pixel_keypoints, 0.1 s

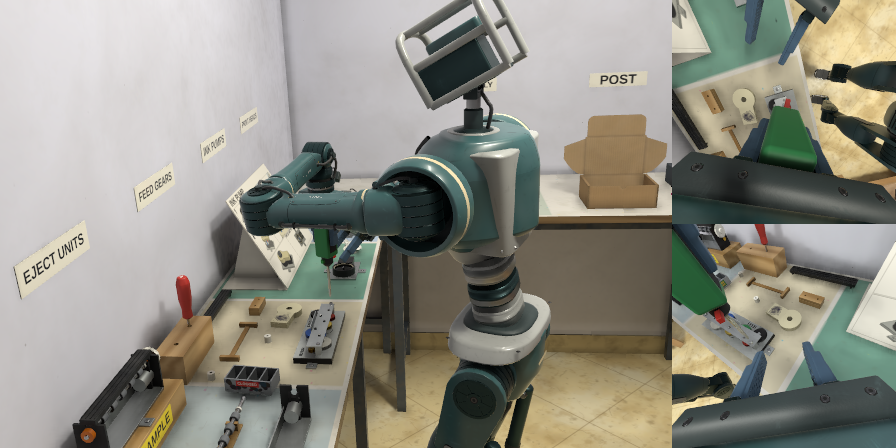R 5 78 1775, -59 78 -18, -56 -24 79, 51. L -26 35 1640, 8 94 34, 79 15 -60, 42. Base. Camera 780, -6 -94 -32

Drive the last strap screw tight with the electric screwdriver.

R527490500 L484451501496523502481518498 B500500500
